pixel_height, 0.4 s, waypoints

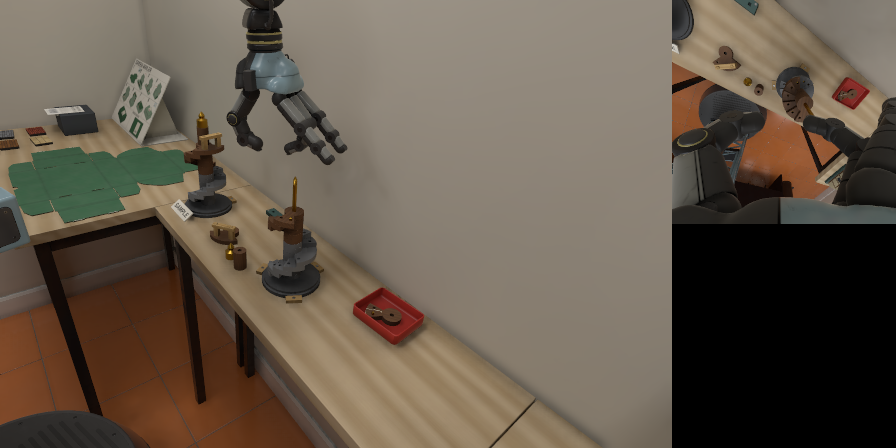R -94 279 744, 9 100 -2, 93 -9 -36, 47, tips 0 -36 158, 30 124 158, 0 34 160, -30 123 158. Camera 550, 4 50 86, 100 -9 0

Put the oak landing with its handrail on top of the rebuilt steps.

R244145250500499502501t500499501i500500500m500499500r500502498
